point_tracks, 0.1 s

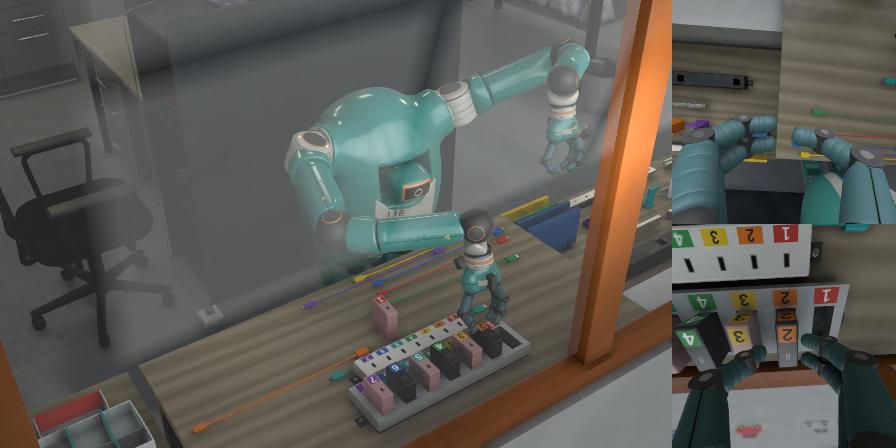R 320 211 1692, 14 88 44, 84 -34 41, 37, tips 0 -28 146, 12 26 147, -12 26 146. L 563 -131 1939, 12 89 44, -84 33 -43, 14, tips 0 16 130, 12 -15 131, -12 -15 131. Base. Camera 1233, -4 -83 -55
0: (478.9, 272.8, 1.639)
1: (472.2, 325.4, 1.680)
2: (492.4, 314.9, 1.704)
3: (0.000, -0.028, 0.146)
4: (0.012, 0.026, 0.147)
5: (-0.012, 0.026, 0.146)
10: (561.5, 125.0, 1.886)
11: (556.1, 172.6, 1.932)
12: (565.9, 168.5, 1.947)
13: (0.000, 0.016, 0.130)
14: (0.012, -0.015, 0.131)
15: (-0.012, -0.015, 0.131)
base: (0.000, 0.000, 0.000)

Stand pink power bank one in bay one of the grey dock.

0: (464.2, 262.7, 1.644)
1: (456.8, 316.5, 1.682)
2: (480.3, 304.9, 1.709)
3: (0.000, -0.032, 0.146)
4: (0.012, 0.031, 0.147)
5: (-0.012, 0.031, 0.146)
10: (561.3, 125.0, 1.886)
11: (555.9, 172.6, 1.932)
12: (565.8, 168.4, 1.947)
